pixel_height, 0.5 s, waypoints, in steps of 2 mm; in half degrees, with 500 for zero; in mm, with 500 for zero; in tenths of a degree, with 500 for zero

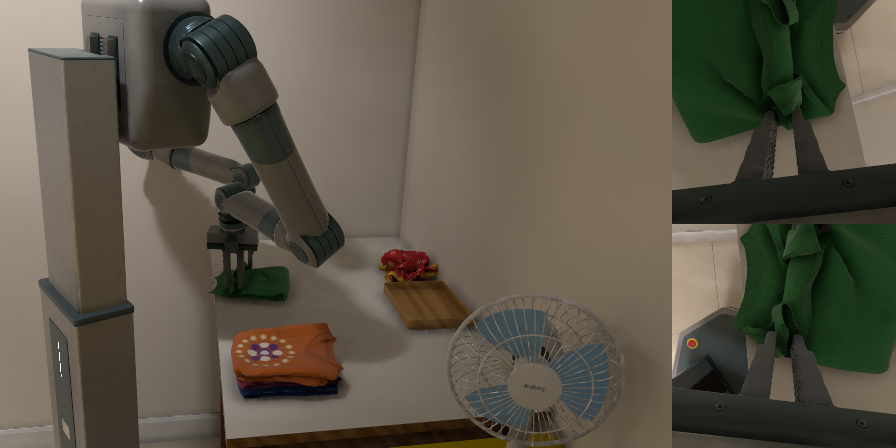R -236 715 1606, 0 98 20, 100 0 2, 19. L -228 717 1752, 1 100 0, -100 1 -2, 19. Base. Camera 1539, 2 32 95, 100 -5 0

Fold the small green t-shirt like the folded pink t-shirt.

R231278417501500500510 L242259416500500500510 B500500500
